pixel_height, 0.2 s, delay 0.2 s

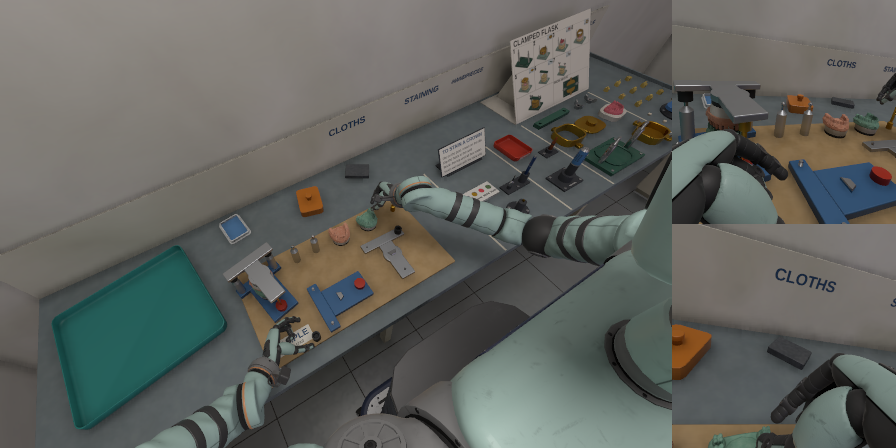R 54 721 596, -47 88 1, 1 0 100, 5, tips 13 27 104, 13 52 105, 6 37 62. L -135 732 229, 70 60 40, 50 0 -87, 39, tips 13 -3 106, 13 -73 106, 5 -36 62. Base. Camera 827, -6 80 59, 100 8 0

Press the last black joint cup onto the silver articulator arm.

R372204105500500500499t500500500i500500500m500500500 L305337054500500500482t500487499i500513500m500500500 B500500500
